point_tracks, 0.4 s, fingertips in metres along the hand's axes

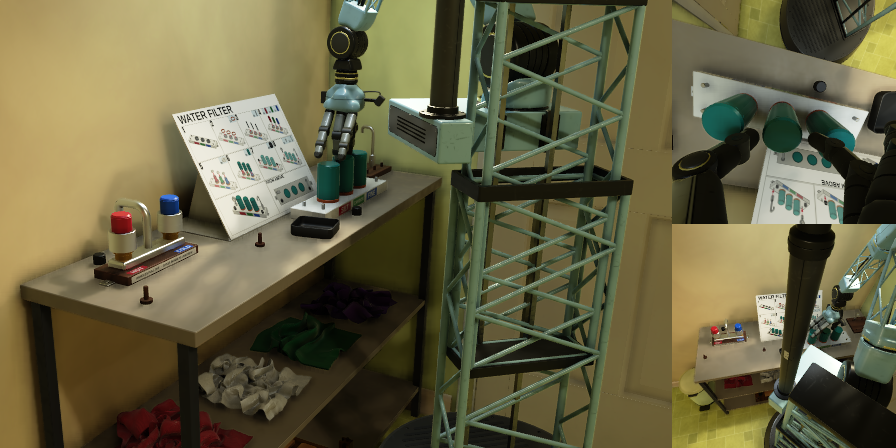R 20 -192 1943, -3 96 28, -28 26 -92, 65, tips 0 -45 175, 30 124 157, 0 43 178, -30 125 157. Camera 1400, 3 -95 -30
0: (344.3, 104.0, 1.909)
1: (346.9, 147.1, 1.982)
2: (338.1, 152.7, 1.904)
3 thumb: (0.000, -0.045, 0.175)
4 index: (0.030, 0.124, 0.157)
5 middle: (0.000, 0.043, 0.178)
6 ring: (-0.030, 0.125, 0.157)

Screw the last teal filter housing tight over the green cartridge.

0: (343.6, 107.9, 1.914)
1: (340.8, 150.7, 1.988)
2: (343.9, 156.8, 1.906)
3 thumb: (0.000, -0.046, 0.175)
